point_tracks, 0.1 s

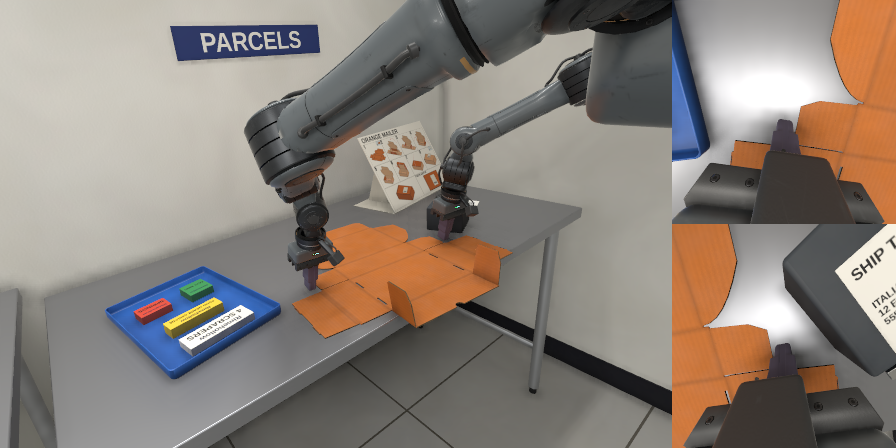R 318 31 1147, -4 84 55, 85 -26 46, 0. L -63 144 944, -4 83 55, 85 -26 46, 0. Base. Camera 490, -9 -93 -36
0: (450.6, 198.0, 1.081)
1: (440.0, 234.2, 1.142)
2: (444.9, 232.4, 1.151)
10: (309.5, 242.5, 0.878)
11: (312.9, 280.7, 0.948)
12: (305.6, 283.4, 0.939)
base: (0.000, 0.000, 0.000)

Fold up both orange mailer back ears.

0: (450.8, 199.4, 1.082)
1: (440.1, 235.5, 1.143)
2: (445.0, 233.6, 1.152)
10: (310.7, 244.7, 0.879)
11: (314.0, 282.8, 0.950)
12: (306.8, 285.5, 0.941)
